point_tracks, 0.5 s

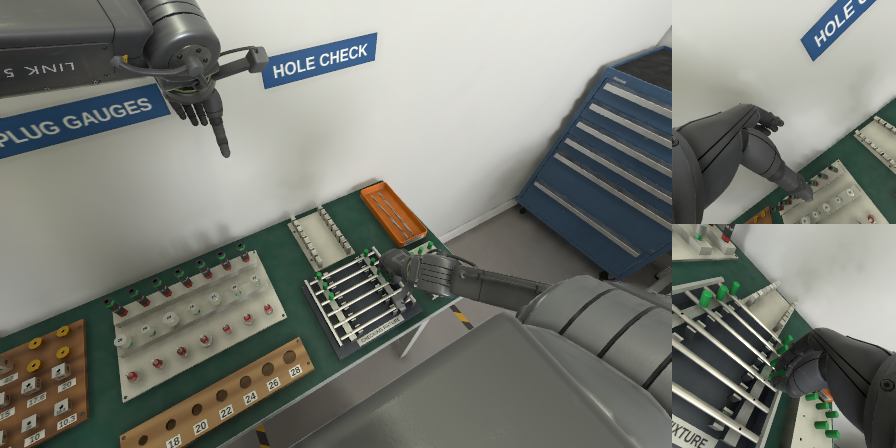R 130 130 730, 1 57 82, -50 -71 50, 5, tips 13 29 104, 17 48 104, 3 46 105, -8 34 55, -18 33 50. L -188 -143 467, 0 62 78, 48 69 -55, 81, tips 13 10 103, 18 -89 104, 3 -90 105, -11 -90 102, -24 -88 86. Base. Head -29 52. Camera 1556, 0 -62 -79
0: (395.1, 251.9, 0.631)
1: (390.7, 279.8, 0.723)
2: (384.7, 271.6, 0.736)
3: (0.013, 0.029, 0.104)
4: (0.017, 0.048, 0.104)
5: (0.003, 0.046, 0.105)
6: (-0.008, 0.034, 0.055)
7: (-0.018, 0.033, 0.050)
10: (185.4, 50.4, 0.373)
11: (224.3, 150.1, 0.440)
12: (207.7, 116.7, 0.494)
13: (0.013, 0.010, 0.103)
14: (0.018, -0.089, 0.104)
15: (0.003, -0.090, 0.105)
16: (-0.011, -0.090, 0.102)
17: (-0.024, -0.088, 0.086)
base: (0.000, 0.000, 0.000)
head: (-0.499, 0.901)

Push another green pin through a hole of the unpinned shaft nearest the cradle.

0: (394.8, 253.2, 0.635)
1: (389.8, 279.9, 0.729)
2: (385.1, 273.4, 0.739)
3: (0.013, 0.035, 0.103)
4: (0.017, 0.044, 0.103)
5: (0.003, 0.044, 0.104)
7: (-0.018, 0.033, 0.049)
10: (185.5, 50.3, 0.373)
11: (224.4, 150.1, 0.439)
12: (207.8, 116.7, 0.494)
